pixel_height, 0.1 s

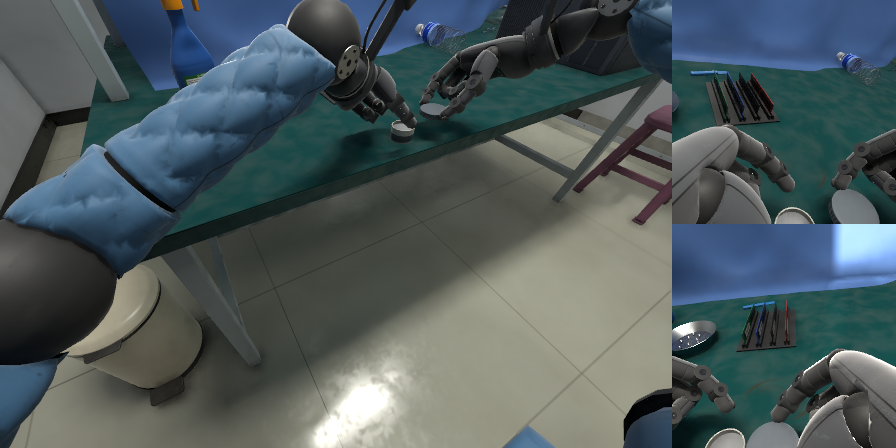R 176 192 463, -63 74 -23, -23 10 97, 27, tips 17 14 123, 26 71 125, 6 44 70, -13 41 62. L 102 195 436, 72 67 18, 34 -11 -94, 32, tips 17 -12 124, 26 -79 125, 6 -44 74, -13 -40 66. Camera 243, 0 73 68, 100 0 0

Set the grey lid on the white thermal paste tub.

R437104050500500500485t501505500i500495499m500500499r500500500 L394123026501500502495t500498500i500501500m500500500r500500500
